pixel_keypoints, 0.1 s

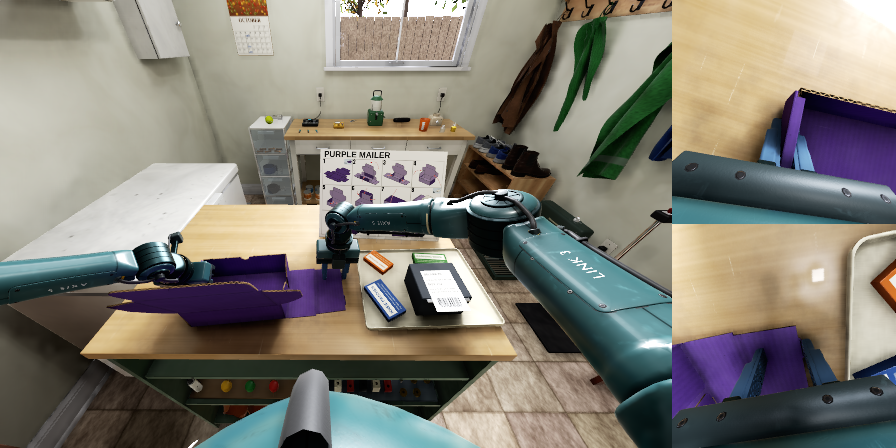R -5 147 654, -8 78 62, 99 1 12, 46. L -362 163 621, -4 43 90, 99 -6 8, 9. Base. Camera 540, 0 -78 -62

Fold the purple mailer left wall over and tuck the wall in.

R506525488486568480506570487 L345574504375585506367586507 B500500500
